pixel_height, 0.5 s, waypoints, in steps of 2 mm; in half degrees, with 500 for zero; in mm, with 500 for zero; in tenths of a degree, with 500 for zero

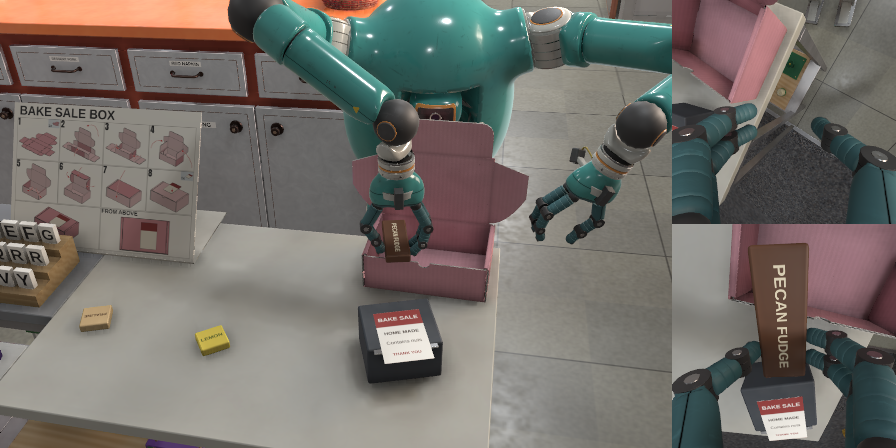R 73 715 1002, 1 100 0, 100 -1 2, 40, tips 0 -29 145, 12 27 146, -12 27 146. L 349 705 1007, -40 91 11, 91 38 19, 52, tips 0 35 146, 12 -33 147, -12 -34 146. Base. Camera 1600, -3 55 83, 100 5 0

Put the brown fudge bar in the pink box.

R427231434501533499486t500506499i500496499m500497500 L556231448500500500501i500500500m500500500 B500500500
